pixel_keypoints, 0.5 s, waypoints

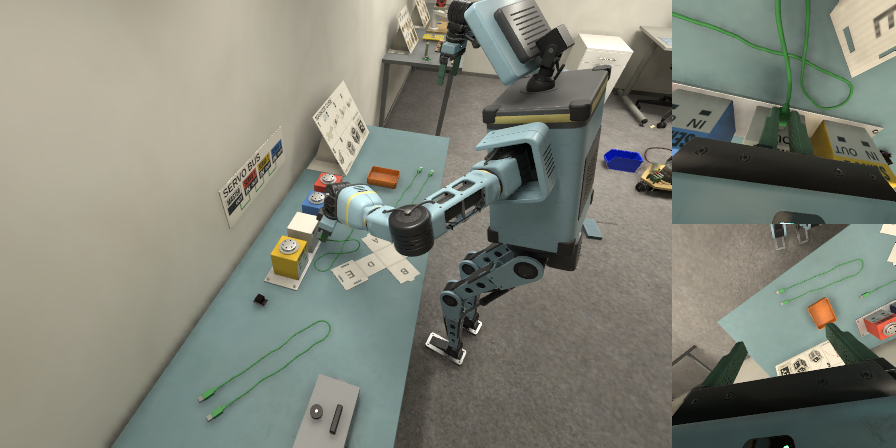R 414 -547 1267, 0 72 69, -61 54 -57, 110. L -39 44 1191, -23 65 72, -31 65 -69, 14. Base. Camera 914, 0 -73 -69

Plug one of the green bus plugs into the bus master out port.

R617227500617272500602287500 L492482504482518508485512500 B500500500
